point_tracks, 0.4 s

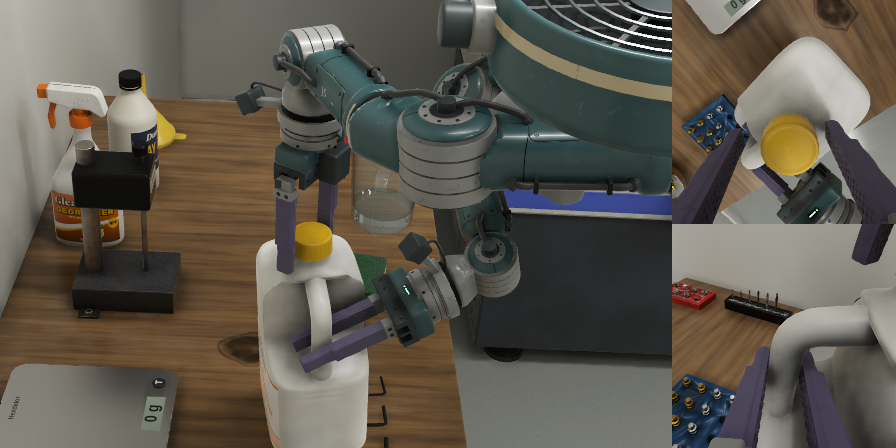R -32 141 1189, -91 42 -5, -30 -57 77, 24. L -34 22 1192, -5 82 57, 51 -47 72, 72. Camera 1905, 6 -82 -57
0: (404.2, 304.3, 1.194)
1: (311.8, 363.0, 1.172)
2: (300.7, 336.8, 1.205)
10: (309.1, 149.8, 1.124)
11: (326.2, 222.9, 1.226)
12: (282.3, 263.0, 1.159)

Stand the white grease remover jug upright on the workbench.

0: (404.5, 303.6, 1.193)
1: (308.9, 355.0, 1.181)
2: (304.0, 342.9, 1.196)
10: (309.9, 144.9, 1.121)
11: (328.5, 217.6, 1.225)
12: (280.5, 260.3, 1.153)
